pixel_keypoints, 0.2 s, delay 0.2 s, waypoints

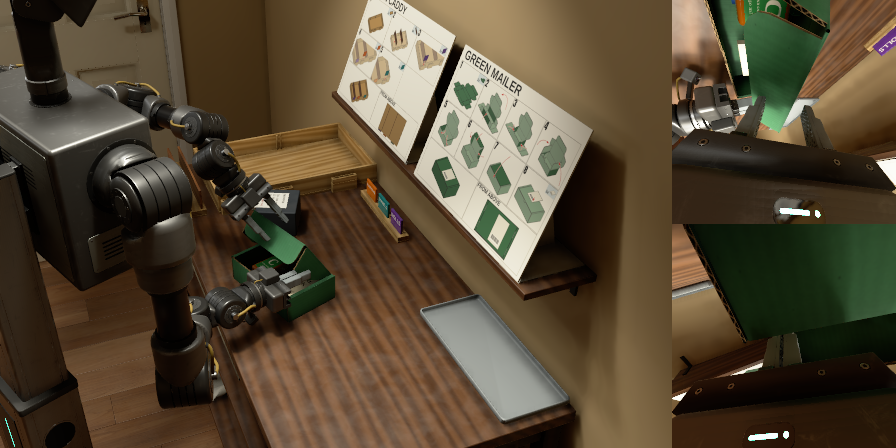R -73 115 1804, 79 -31 52, -61 -46 65, 2. L -143 7 1823, 62 72 31, 69 -69 22, 50. Base. Camera 1969, 0 -84 -55

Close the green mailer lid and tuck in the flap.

R423599500470575501466570499 L404460508448502508430529508 B500500500
